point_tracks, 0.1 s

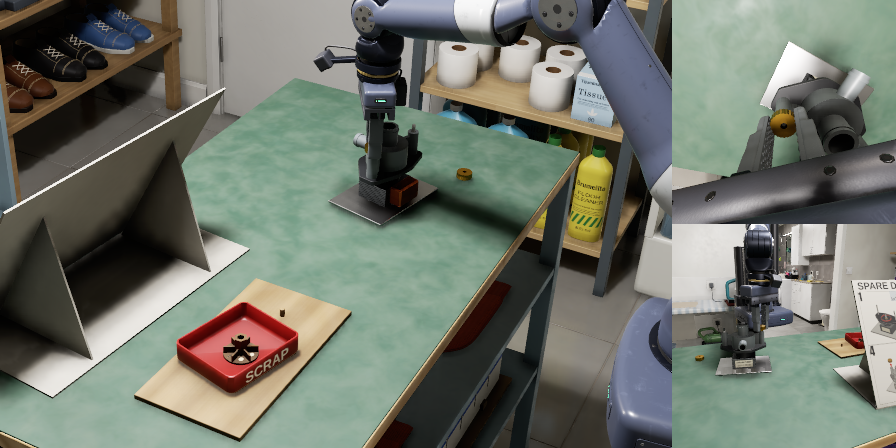R 59 -123 1770, -3 84 54, -6 -54 84, 24. Camera 969, 3 -84 -54
0: (376.5, 75.5, 1.705)
1: (373.9, 151.7, 1.751)
2: (371.4, 138.4, 1.788)

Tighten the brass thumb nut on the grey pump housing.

0: (376.3, 75.3, 1.705)
1: (369.8, 147.3, 1.762)
2: (375.1, 142.0, 1.778)
